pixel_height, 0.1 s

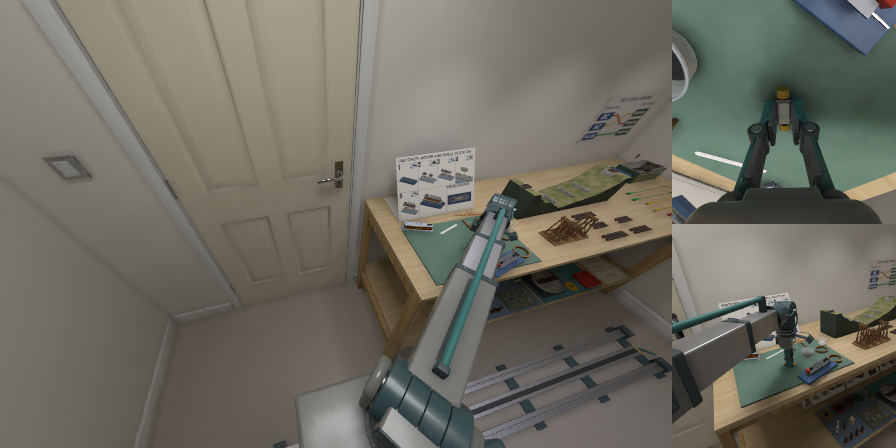R 576 728 608, 0 100 0, -50 0 -87, 14. Base. Camera 756, 0 70 72, 100 0 0

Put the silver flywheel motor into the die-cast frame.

R473244041500500500486 B500500500
